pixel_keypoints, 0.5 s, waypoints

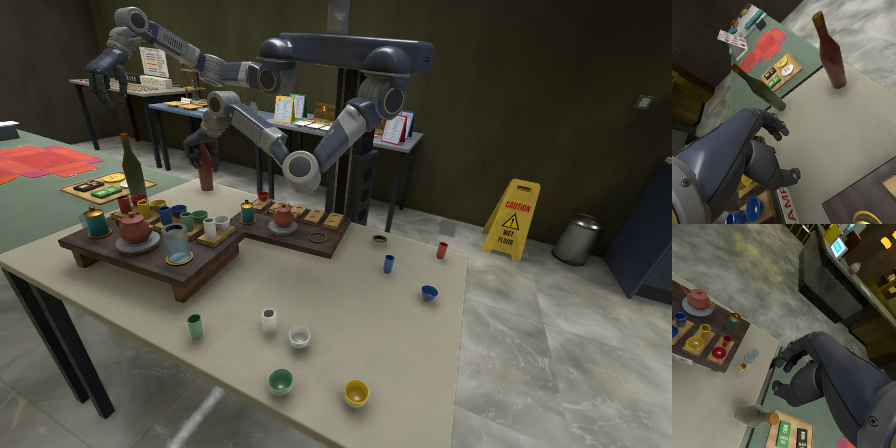R -649 -361 887, -8 87 49, -45 41 -79, 19, tips 15 30 124, 24 65 126, 7 65 125, -10 40 66, -21 39 60. L -423 -189 983, -8 86 50, 91 26 -31, 53, tips 15 -13 124, 24 -81 125, 6 -81 125, -10 -40 66, -22 -39 59. Base. Camera 560, 9 -87 -49

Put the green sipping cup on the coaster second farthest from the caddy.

R270245502290313505273315497t500501500i500500500m500500500r500500500l500500500 L367355502381416500362408503t500501500i500500500m500500500r500500500l500500500 B500501500
